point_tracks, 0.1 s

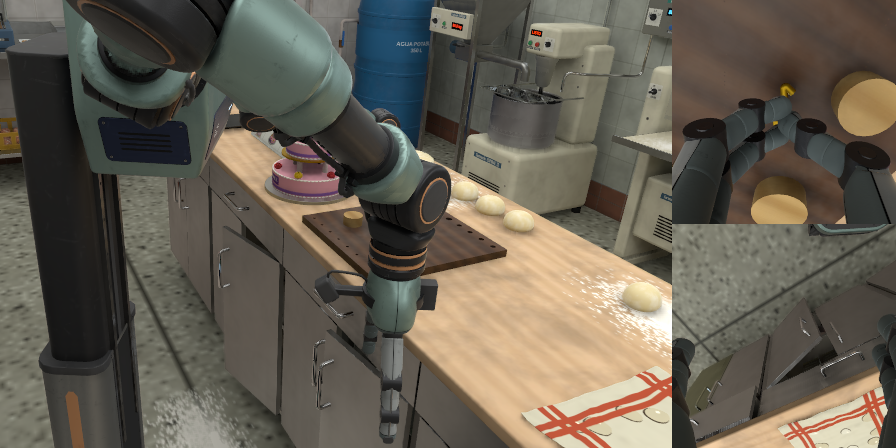R 54 180 725, -6 91 41, -1 -42 91, 126, tips 0 -75 146, 12 74 147, -12 74 147. L 107 -31 1660, -4 91 40, -81 -26 52, 0, tips 0 4 144, 12 -3 146, -12 -3 146. Base. Camera 727, 6 -91 -41
0: (392.2, 289.4, 0.676)
1: (387.3, 425.4, 0.659)
2: (377.4, 342.8, 0.792)
3: (0.000, -0.075, 0.146)
4: (0.012, 0.074, 0.147)
5: (-0.012, 0.074, 0.147)
10: (379.0, 167.7, 1.612)
11: (372.7, 210.3, 1.665)
12: (379.2, 212.2, 1.655)
13: (0.000, 0.004, 0.144)
14: (0.012, -0.003, 0.146)
15: (-0.012, -0.003, 0.146)
base: (0.000, 0.000, 0.000)

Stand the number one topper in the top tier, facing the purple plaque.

0: (391.6, 289.2, 0.676)
1: (386.8, 425.3, 0.659)
2: (377.0, 342.7, 0.792)
10: (379.2, 167.9, 1.614)
11: (373.1, 210.4, 1.668)
12: (379.6, 212.4, 1.657)
13: (0.000, 0.008, 0.144)
14: (0.012, -0.007, 0.146)
15: (-0.012, -0.007, 0.146)
